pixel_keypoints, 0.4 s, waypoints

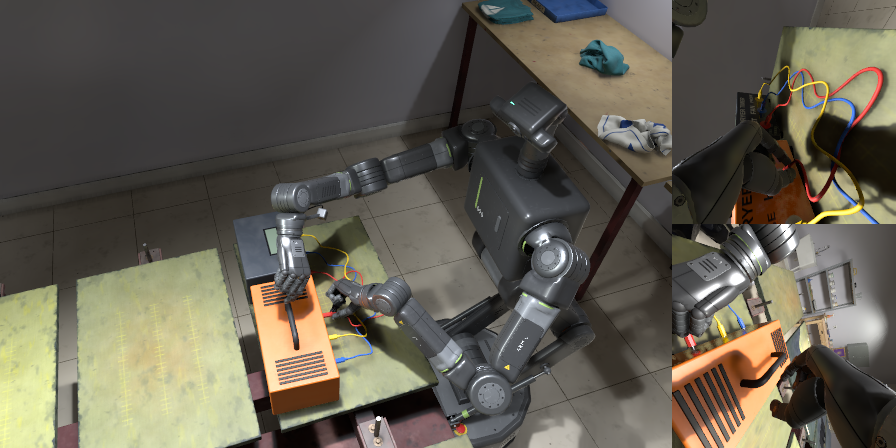R -124 159 1329, -45 79 42, 54 61 -58, 17, tips 15 24 124, 15 70 126, 6 43 74, -10 40 66, -21 39 59. L -3 227 1472, -58 67 46, 28 70 -65, 0, tips 16 -35 125, 16 -53 126, 7 -43 72, -10 -41 64, -21 -40 58. Base. Camera 1286, 1 -68 -73

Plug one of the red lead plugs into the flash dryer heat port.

R468541500444593498449606501t500500500i501500500m501500500r500500499l500500500 L522589495495635496493626496t499496499i500502499m500500499r500500500l500500500 B500500500
